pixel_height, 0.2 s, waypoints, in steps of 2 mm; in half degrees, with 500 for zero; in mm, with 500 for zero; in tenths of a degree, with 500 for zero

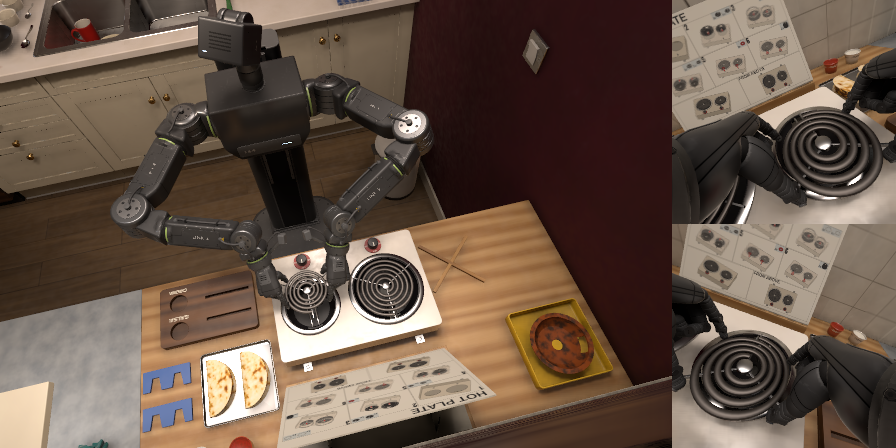R -192 1057 400, 37 93 6, 7 3 -100, 41, tips 5 5 105, 9 80 106, 5 38 53, -8 36 46, -19 35 42. L -91 1058 416, -35 93 -7, -27 -3 96, 48, tips 7 2 105, 9 -80 106, 5 -37 53, -8 -36 47, -18 -35 43. Base. Camera 2030, -5 87 50, 100 6 0

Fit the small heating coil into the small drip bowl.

R289290481500502499485t511516501i503480502r500499500l500500500 L323286481500504500485t512480502i504522501m500500500r500500500l500500500 B500500500
